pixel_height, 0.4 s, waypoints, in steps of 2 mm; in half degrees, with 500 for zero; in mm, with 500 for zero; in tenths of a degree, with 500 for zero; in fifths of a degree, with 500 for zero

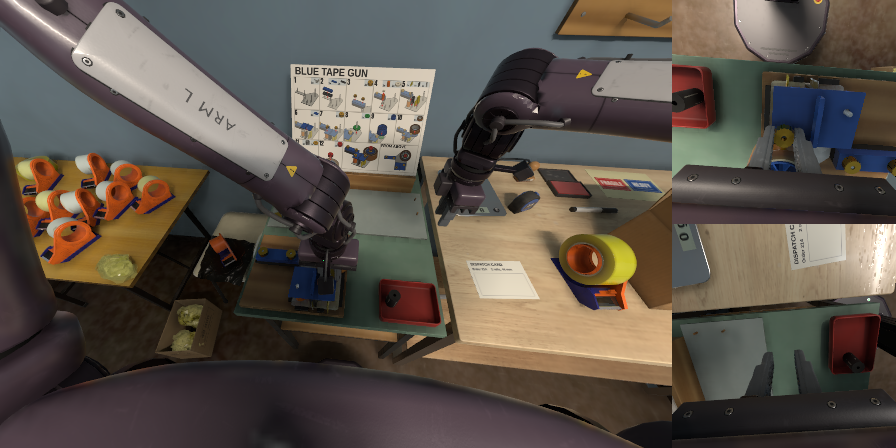R 247 405 331, 0 100 0, -10 0 -100, 25. L -14 477 219, 0 100 0, -99 0 11, 22. Base. Head 6 53. Camera 1437, 0 80 60, 100 0 0

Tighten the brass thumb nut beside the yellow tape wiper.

R441215516 L329272481500499500515 B500500500 E501500
